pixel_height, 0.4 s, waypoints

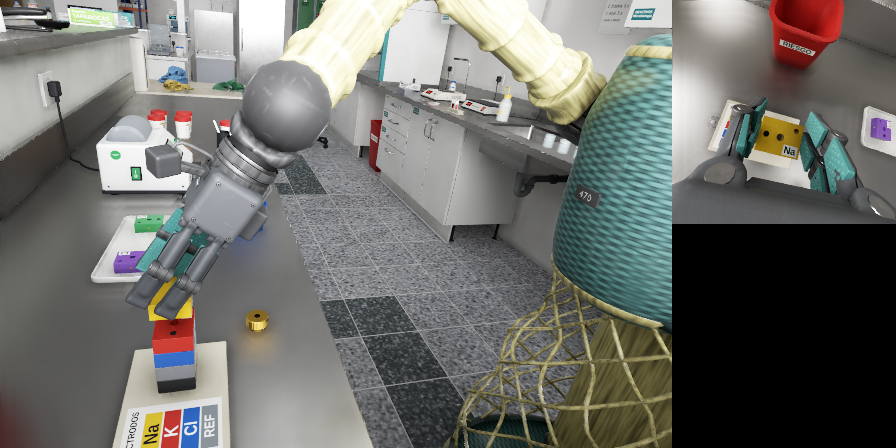R -166 262 382, -54 83 -15, -27 0 96, 53. Camera 413, 4 42 91, 100 -10 0

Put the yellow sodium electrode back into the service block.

R162287141500500500492
